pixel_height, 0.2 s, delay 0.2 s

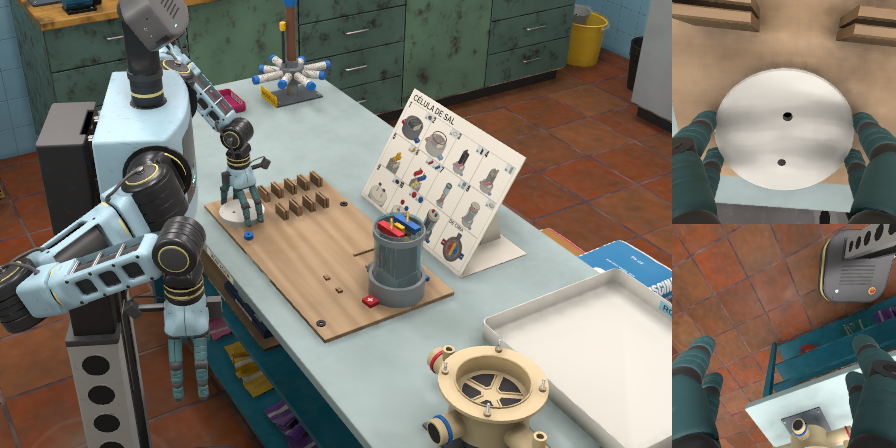R -224 930 1063, 0 100 0, -10 0 100, 112, tips 19 -66 131, 19 66 131, -19 66 131, -19 -66 131. L -247 1217 1999, 0 100 0, 58 0 -82, 112, tips 18 65 131, 19 -63 131, -19 -63 132, -19 64 131. Base. Camera 1248, 0 53 85, 100 0 0

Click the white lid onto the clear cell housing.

R191362319500500500500t500500500i500500500m500500500r500500500 L241209030t500505499i500494497m500494497r500507498 B500500500
